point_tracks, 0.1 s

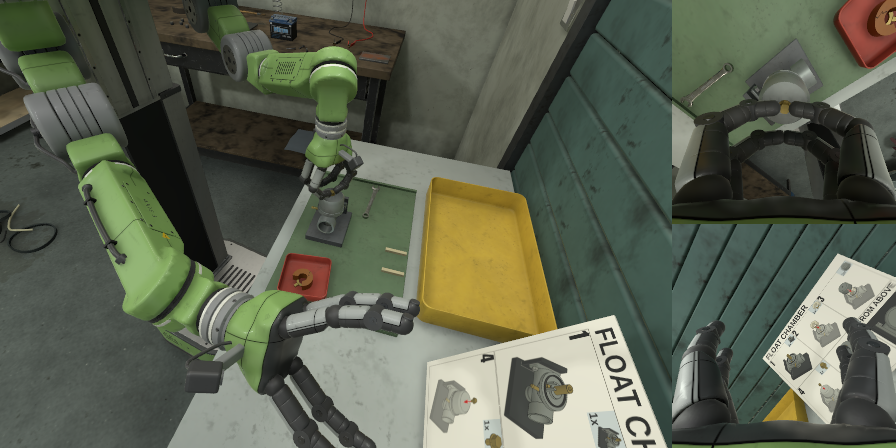R 36 145 278, 90 28 -34, -23 96 18, 126, tips 18 -74 147, 18 74 147, -18 74 147, -18 -74 147. L -20 -75 723, -6 69 72, -79 41 -46, 7, tips 18 12 130, 18 -12 131, -18 -6 130, -18 6 130. Base. Camera 591, 7 -69 -72
0: (263.8, 334.2, 0.319)
1: (399.3, 313.5, 0.265)
2: (356.3, 458.3, 0.291)
3: (0.018, -0.074, 0.147)
4: (0.018, 0.074, 0.147)
5: (-0.018, 0.074, 0.147)
6: (-0.018, -0.074, 0.147)
10: (328.9, 144.0, 0.636)
11: (321.4, 192.2, 0.717)
12: (331.2, 187.8, 0.729)
13: (0.018, 0.012, 0.130)
14: (0.018, -0.012, 0.131)
15: (-0.018, -0.006, 0.130)
16: (-0.018, 0.006, 0.130)
base: (0.000, 0.000, 0.000)

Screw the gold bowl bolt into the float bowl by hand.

0: (263.8, 334.1, 0.319)
1: (399.3, 313.3, 0.265)
2: (356.3, 458.2, 0.291)
10: (332.2, 143.5, 0.638)
11: (324.7, 189.8, 0.723)
12: (333.2, 188.8, 0.727)
13: (0.018, 0.009, 0.129)
14: (0.018, -0.005, 0.128)
15: (-0.018, -0.002, 0.127)
16: (-0.018, 0.003, 0.128)
